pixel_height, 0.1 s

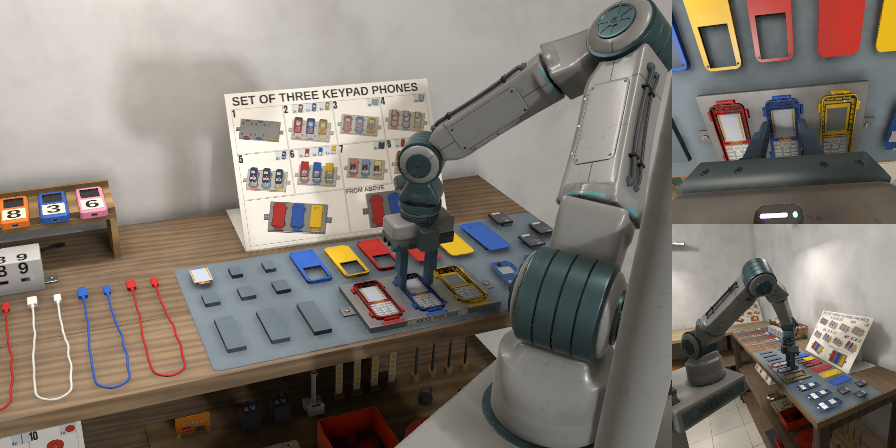R 147 685 1175, 0 100 1, 93 -1 36, 39. Base. Camera 716, 1 44 90, 100 -2 0

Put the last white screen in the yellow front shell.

R414274039500500500508 B500500500
